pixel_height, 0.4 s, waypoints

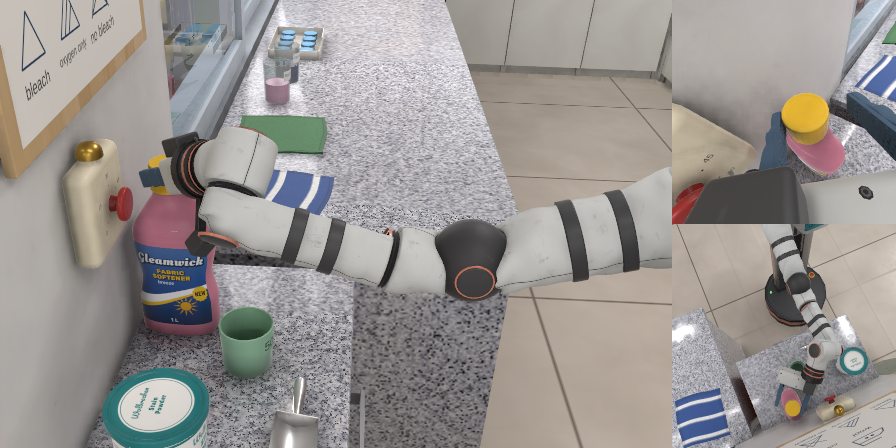R -224 429 823, -64 42 64, 71 1 71, 72. Camera 684, 1 51 86, 100 -3 0

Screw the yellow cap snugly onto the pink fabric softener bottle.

R190157301498482497500
